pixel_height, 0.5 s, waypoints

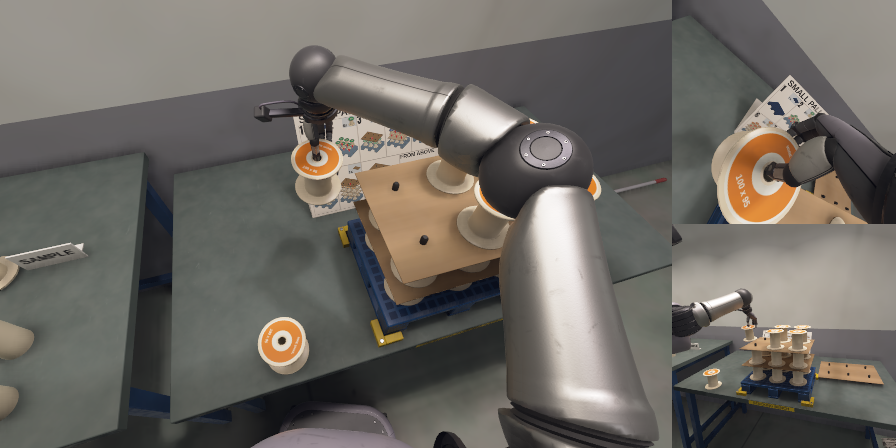R -38 420 465, 3 98 -20, -1 20 98, 19, tips 13 20 104, 18 54 104, 3 49 105, -10 51 102. Base. Camera 757, 0 82 57, 100 0 0

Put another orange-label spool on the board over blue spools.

R368121412489499499485t501513497i500496499m500496498r500500500
